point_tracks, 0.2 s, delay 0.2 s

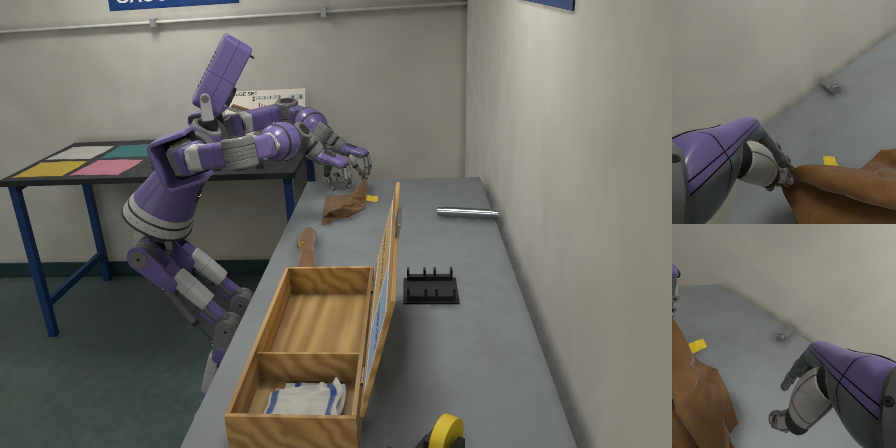R 16 -126 2054, 18 90 40, 98 -12 -16, 18, tips 15 24 124, 15 70 125, 7 44 74, -10 40 66. L 106 -181 2306, 31 89 33, -94 26 21, 0, tips 15 -42 126, 22 -53 126, 4 -49 126, -12 -47 122. Base. Camera 1628, -6 -93 -37
0: (333.4, 150.9, 2.006)
1: (334.3, 185.8, 2.057)
2: (345.5, 184.2, 2.051)
3: (0.015, 0.024, 0.124)
4: (0.015, 0.070, 0.125)
5: (0.007, 0.044, 0.074)
6: (-0.010, 0.040, 0.066)
10: (353.6, 144.5, 2.267)
11: (360.9, 175.2, 2.308)
12: (366.0, 173.8, 2.304)
13: (0.015, -0.042, 0.126)
14: (0.022, -0.053, 0.126)
15: (0.004, -0.049, 0.126)
16: (-0.012, -0.047, 0.122)
base: (0.000, 0.000, 0.000)

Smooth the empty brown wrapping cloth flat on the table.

0: (335.0, 152.5, 1.979)
1: (335.0, 187.7, 2.031)
2: (346.4, 186.4, 2.025)
3: (0.016, 0.024, 0.124)
10: (353.6, 144.5, 2.267)
11: (360.9, 175.2, 2.308)
12: (366.1, 173.7, 2.304)
13: (0.019, -0.077, 0.109)
14: (0.018, -0.029, 0.115)
15: (0.005, -0.038, 0.120)
